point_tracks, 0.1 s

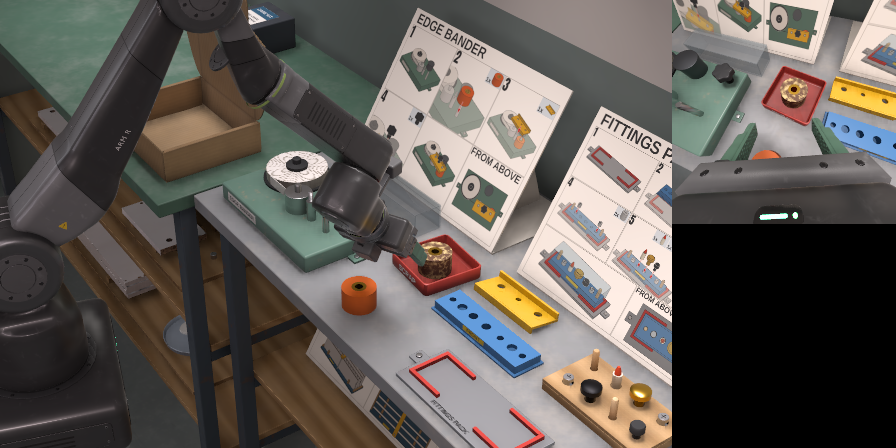R 93 40 1752, 36 34 87, 85 27 -46, 78. Base. Camera 1095, -2 -83 -55
0: (369.0, 222.6, 1.648)
1: (367.5, 239.8, 1.775)
2: (422.2, 257.6, 1.730)
base: (0.000, 0.000, 0.000)

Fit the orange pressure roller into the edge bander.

0: (344.0, 231.1, 1.623)
1: (343.9, 249.1, 1.750)
2: (398.5, 267.9, 1.705)
